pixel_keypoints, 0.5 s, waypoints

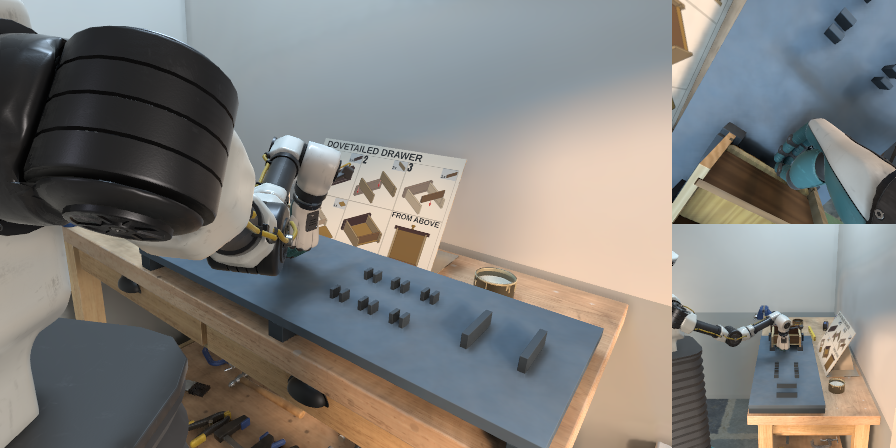R -116 36 1009, -68 27 68, 35 94 -3, 0, tips 14 41 124, 21 53 126, 4 53 125, -13 54 122, -28 56 109. Base. Camera 462, 4 -94 -32

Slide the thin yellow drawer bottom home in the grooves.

R501468435468463461474504459t500479500i500521500m500521500r500520500l500522500 B500500500
